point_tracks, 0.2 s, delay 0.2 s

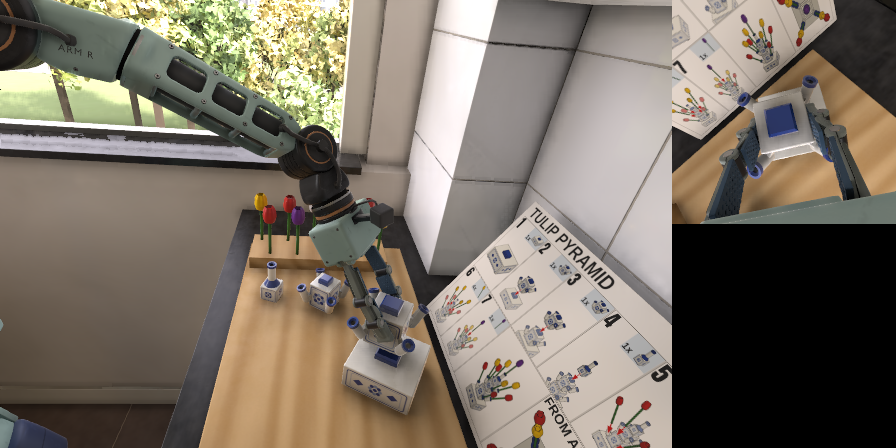R 83 144 591, 44 87 21, -44 42 -79, 57. Base. Camera 1468, 8 -86 -51
0: (354.7, 249.1, 0.566)
1: (395.2, 300.1, 0.622)
2: (379.0, 330.1, 0.561)
base: (0.000, 0.000, 0.000)

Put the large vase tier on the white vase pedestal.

0: (358.9, 261.1, 0.558)
1: (399.3, 313.6, 0.610)
2: (384.9, 341.4, 0.556)
